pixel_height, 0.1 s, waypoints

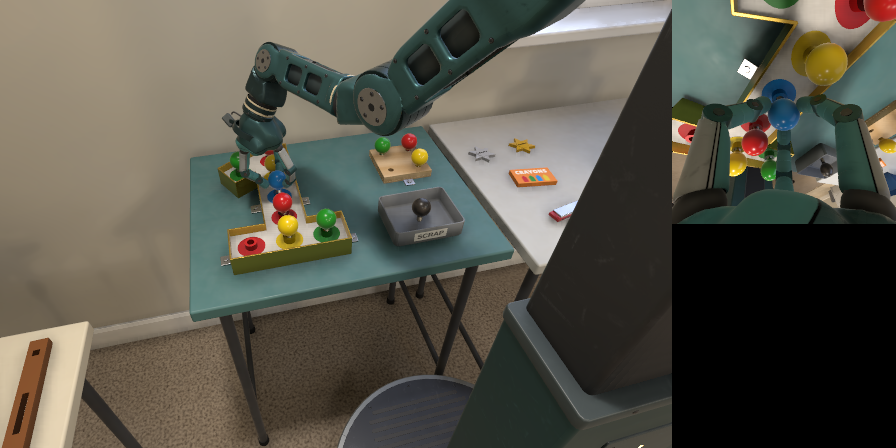R -131 557 741, 17 98 7, 91 -18 37, 36, tips 0 -26 152, 22 13 152, -24 14 152. Base. Camera 637, 0 68 73, 100 1 0

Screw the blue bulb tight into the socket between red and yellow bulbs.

R276177080499485501503t500499500i502501500m498501500
